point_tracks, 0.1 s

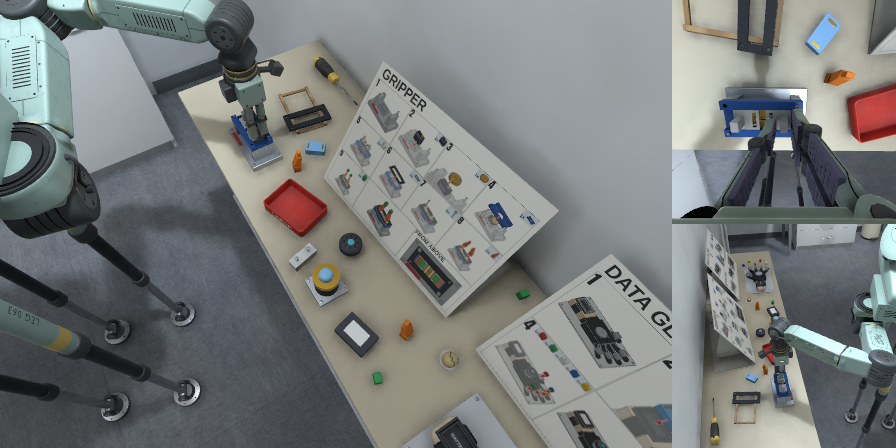R -184 -224 911, 0 49 87, 52 75 -42, 19. Base. Camera 784, 0 -49 -87
0: (243.4, 82.1, 0.806)
1: (250.1, 118.8, 0.919)
2: (257.5, 129.9, 0.902)
base: (0.000, 0.000, 0.000)

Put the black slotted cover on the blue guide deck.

0: (241.7, 76.9, 0.795)
1: (248.6, 114.8, 0.907)
2: (256.1, 126.0, 0.891)
